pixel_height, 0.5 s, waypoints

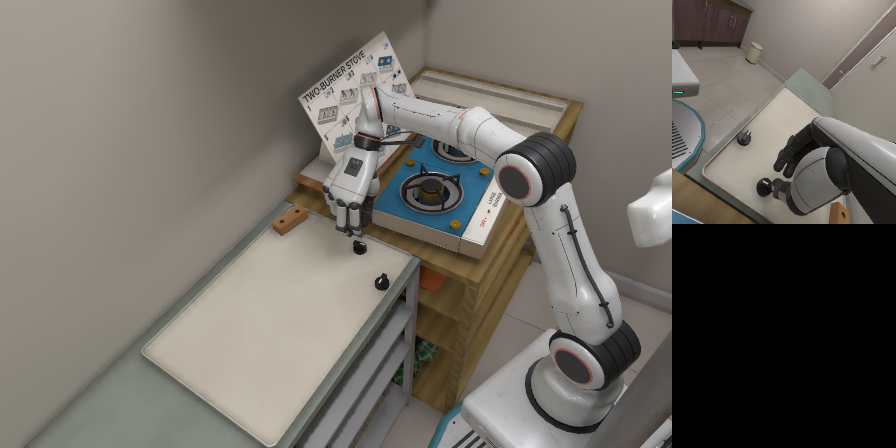R -10 849 831, 0 100 0, -55 0 -84, 10, tips 22 52 175, 33 83 177, 8 84 177, -14 57 92, -30 56 83. Base. Camera 942, -6 71 70, 100 8 0

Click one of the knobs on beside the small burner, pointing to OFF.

R358234060500493500511t499494502i501504502m500504502r500500502l501500502 B500500500
